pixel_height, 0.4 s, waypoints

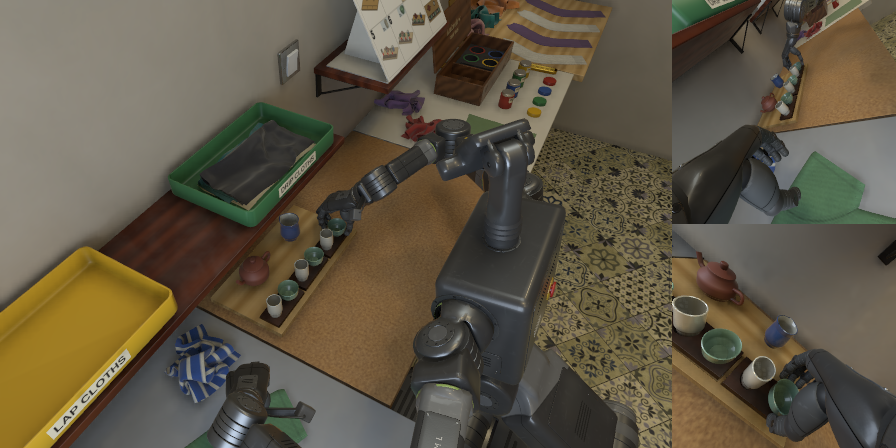R -4 995 948, -3 100 2, -91 -3 41, 51, tips 15 14 124, 21 79 125, 4 81 125, -13 80 121, -28 82 109. L -145 923 424, -1 99 10, 8 10 -99, 46, tips 15 -16 124, 21 -77 125, 4 -78 125, -13 -78 122, -28 -80 109. Base. Camera 1047, 0 72 70, 100 0 0

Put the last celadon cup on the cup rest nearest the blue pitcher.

R335227052500500500510t500495500i500505500m500505500r500506500l500505500 L262397124500500500501t500500500i500500500m500500500r500500500l500500500 B500500500
